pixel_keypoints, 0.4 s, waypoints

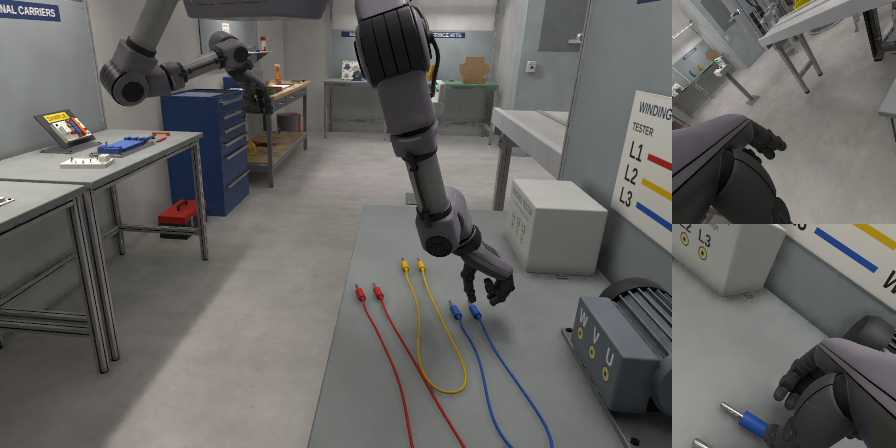R 292 144 963, -1 90 44, 100 -2 7, 24, tips 15 27 125, 22 67 125, 5 66 126, -11 41 66, -27 38 59. L -250 -351 1520, -1 94 35, -55 29 -79, 96, tips 15 12 123, 26 -105 124, 5 -106 125, -16 -106 122, -40 -102 103. Base. Camera 1371, 1 -94 -35

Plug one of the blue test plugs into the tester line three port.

R647550523627628520650627521t500500500i500500500m500501499r500500500l500500500 L418273500 B500500500
